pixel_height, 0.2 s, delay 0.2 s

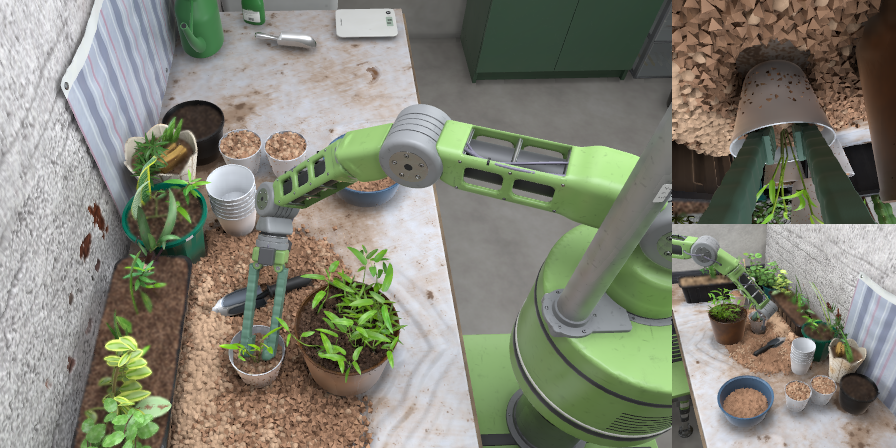R -165 1166 572, -13 64 -76, 98 0 -18, 21. Camera 1263, 0 79 62, 100 0 0

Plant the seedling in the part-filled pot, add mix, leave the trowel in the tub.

R258312144501512500520
